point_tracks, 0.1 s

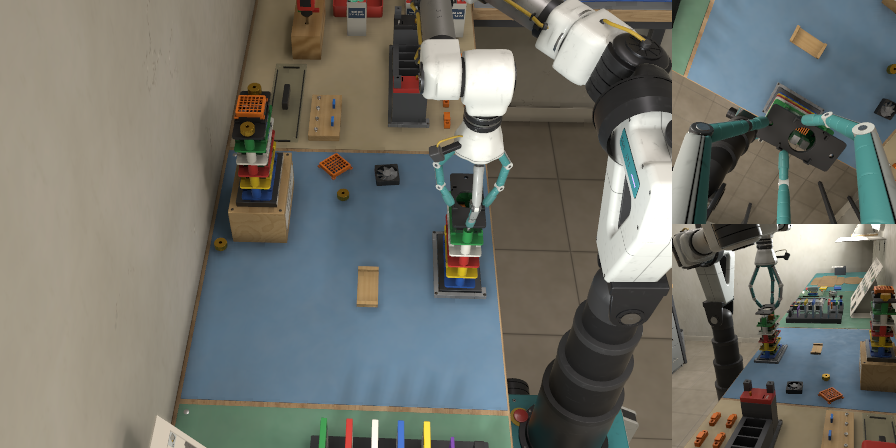R 233 -27 1443, 2 66 75, 5 -75 66, 54, tips 0 -31 199, 30 17 199, -31 17 199. Base. Camera 1283, -2 -65 -76
0: (475.5, 158.2, 1.353)
1: (469.4, 223.4, 1.419)
2: (467.0, 191.8, 1.468)
3: (0.000, -0.031, 0.199)
4: (0.030, 0.017, 0.199)
5: (-0.031, 0.017, 0.199)
base: (0.000, 0.000, 0.000)

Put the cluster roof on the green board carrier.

0: (475.2, 160.0, 1.357)
1: (468.9, 221.8, 1.428)
2: (467.0, 196.5, 1.467)
3: (0.000, -0.021, 0.197)
4: (0.016, 0.010, 0.196)
5: (-0.016, 0.009, 0.196)
